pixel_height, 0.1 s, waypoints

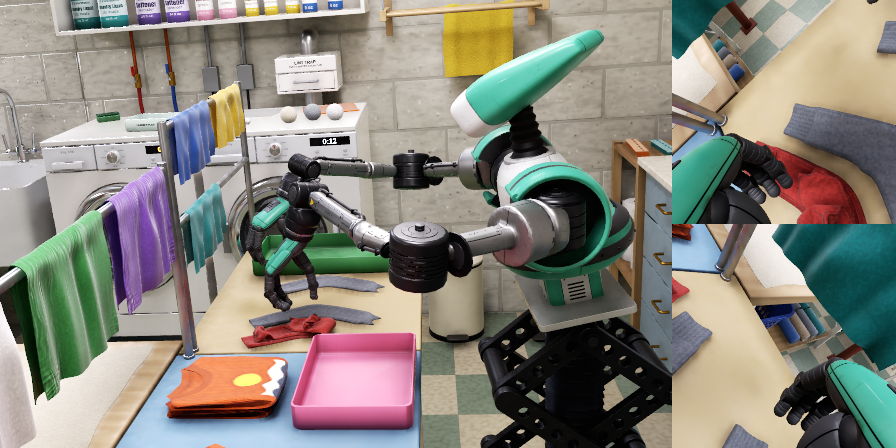R -190 584 1706, 0 100 -1, -90 0 -44, 33, tips 15 23 124, 21 71 125, 4 71 125, -12 72 122, -27 74 109. L -118 592 1469, 30 95 -6, 94 -30 -18, 42, tips 15 -18 124, 21 -75 125, 4 -75 125, -12 -76 122, -27 -77 109. Base. Camera 675, -2 29 96, 100 8 0

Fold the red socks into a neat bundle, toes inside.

R272257090501500500499t500500500i500499500m500500500r500500500l500500500 L295297081500493503501t499500500i500501500m500500500r500500500l500500500 B500500500
